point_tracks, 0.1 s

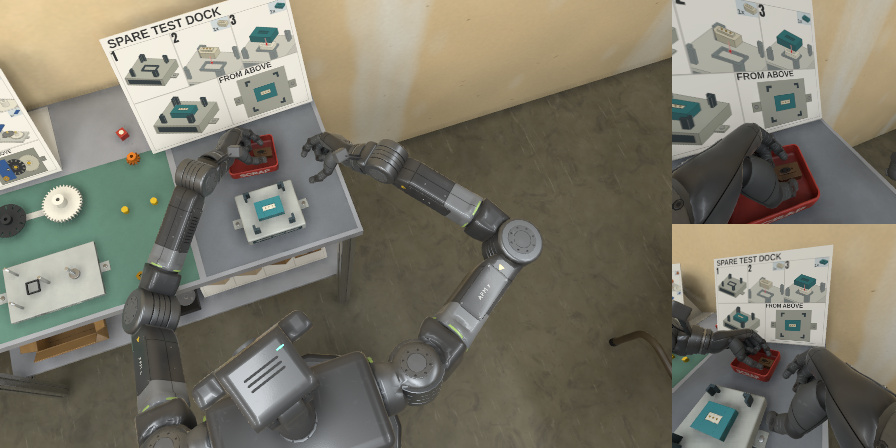R -61 -134 1334, -63 45 64, -30 -89 34, 34, tips 15 13 124, 15 80 125, 7 44 74, -10 40 66, -22 39 60. L -184 -179 1416, 64 12 76, 22 92 -33, 17, tips 15 -24 124, 15 -69 125, 6 -43 71, -10 -39 61, -21 -39 55. Base. Camera 1304, 0 -34 -94
0: (341.7, 136.2, 1.257)
1: (311.7, 174.9, 1.324)
2: (305.0, 154.4, 1.343)
3: (0.015, 0.013, 0.124)
4: (0.015, 0.080, 0.125)
5: (0.007, 0.044, 0.074)
6: (-0.010, 0.040, 0.066)
7: (-0.022, 0.039, 0.060)
10: (220.4, 138.3, 1.325)
11: (260.8, 156.3, 1.410)
12: (258.1, 142.8, 1.422)
13: (0.015, -0.024, 0.124)
14: (0.015, -0.069, 0.125)
15: (0.006, -0.043, 0.071)
16: (-0.010, -0.039, 0.061)
17: (-0.021, -0.039, 0.055)
base: (0.000, 0.000, 0.000)

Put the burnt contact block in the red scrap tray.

0: (341.7, 136.2, 1.257)
1: (311.7, 174.9, 1.324)
2: (305.1, 154.4, 1.342)
5: (0.007, 0.043, 0.073)
7: (-0.021, 0.039, 0.060)
10: (218.6, 134.5, 1.307)
11: (259.6, 152.9, 1.392)
12: (256.9, 139.4, 1.404)
13: (0.015, -0.025, 0.124)
15: (0.006, -0.043, 0.073)
16: (-0.010, -0.039, 0.063)
17: (-0.021, -0.039, 0.057)
